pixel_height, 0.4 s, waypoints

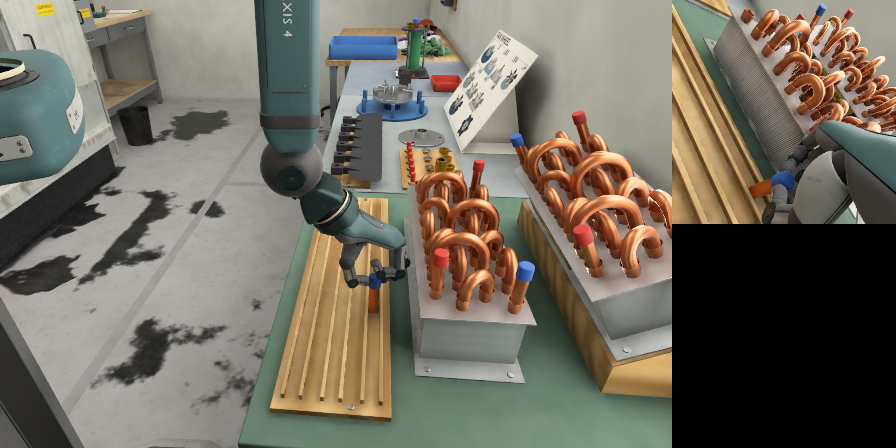R 57 427 501, 3 99 -11, 97 0 23, 7, tips 18 30 106, 18 60 108, 6 44 73. Base. Camera 468, 0 53 85, 100 1 0

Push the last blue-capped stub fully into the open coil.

R375286041500500500493t500507498i501493497m500500496 B501500500
